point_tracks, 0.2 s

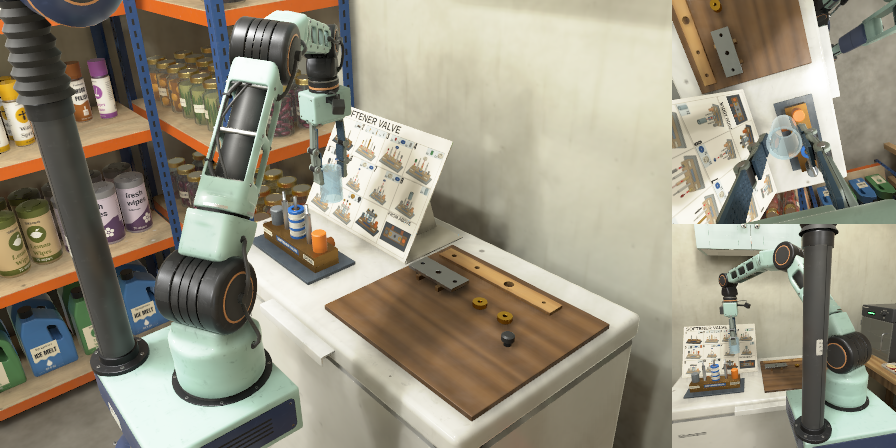R -13 -117 1398, 7 89 46, -81 32 -50, 50. Base. Camera 784, -7 -88 -46
0: (325.3, 117.3, 1.343)
1: (341.9, 165.5, 1.416)
2: (316.2, 174.2, 1.381)
base: (0.000, 0.000, 0.000)

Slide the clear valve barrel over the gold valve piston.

0: (304.4, 109.6, 1.364)
1: (320.1, 157.9, 1.434)
2: (297.6, 165.2, 1.404)
